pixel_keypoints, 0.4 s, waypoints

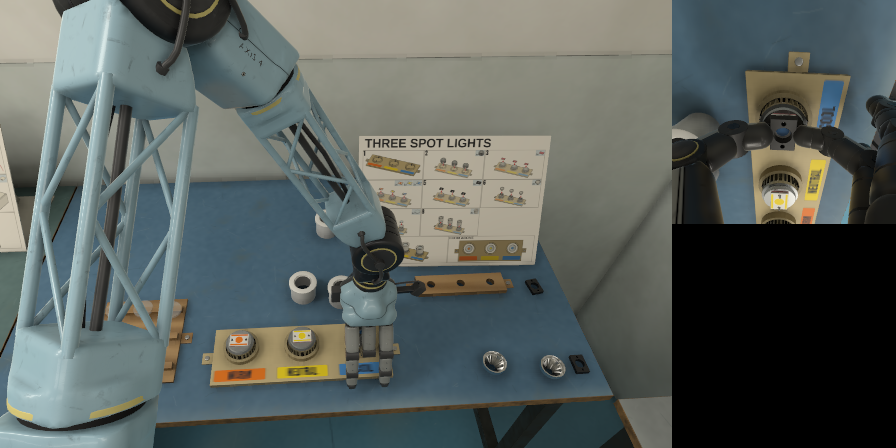R 54 215 938, -2 69 73, 6 73 -69, 19, tips 0 -23 156, 30 95 176, 0 19 159, -30 95 176. Base. Camera 873, 2 -69 -72

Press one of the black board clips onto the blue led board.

R530609500525646503527677497t500495500i500503498m500505500r500503499 B500500500
